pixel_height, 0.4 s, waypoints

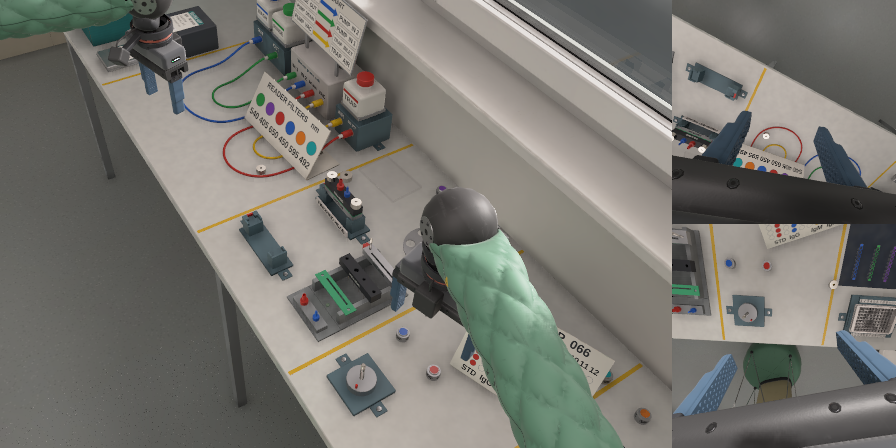R 166 777 522, 0 100 0, 75 0 -66, 110. L -284 759 995, 0 100 0, -73 0 68, 70. Camera 1072, 3 74 67, 100 -4 0

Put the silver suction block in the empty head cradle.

R432325294500500500500 L219132267501551500470
